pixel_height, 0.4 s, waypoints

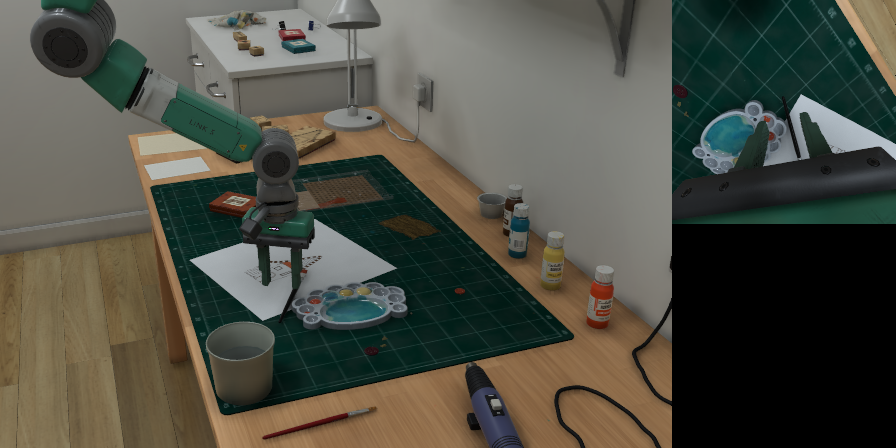R -105 690 1200, 0 100 -1, -97 0 23, 42. Camera 775, -1 44 90, 100 2 0

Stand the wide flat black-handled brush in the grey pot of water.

R280283074501497500500
